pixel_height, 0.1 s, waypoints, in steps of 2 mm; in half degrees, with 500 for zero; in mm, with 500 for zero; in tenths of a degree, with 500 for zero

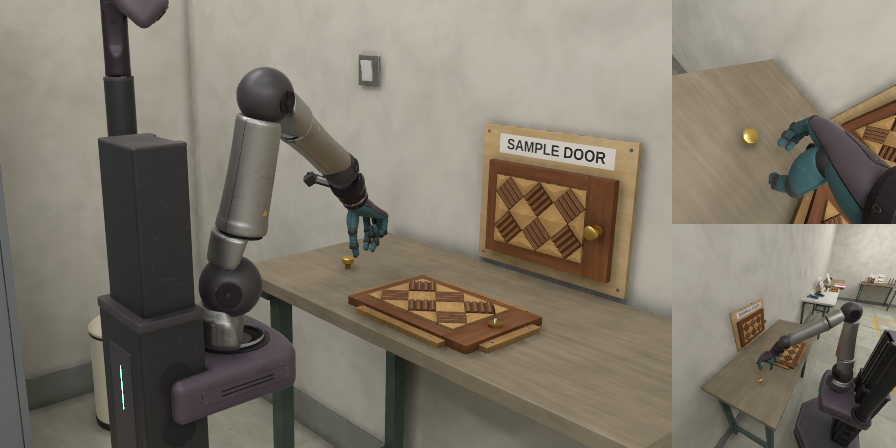R 61 510 1701, 0 100 -1, 57 0 82, 42, tips 15 18 125, 24 75 126, 6 76 125, -10 40 66, -21 39 60. Base. Camera 1377, 0 26 97, 100 0 0

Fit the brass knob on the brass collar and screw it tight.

R348246428500487500501t500501500i500500500m500500500r500501499l500500500 B500500500
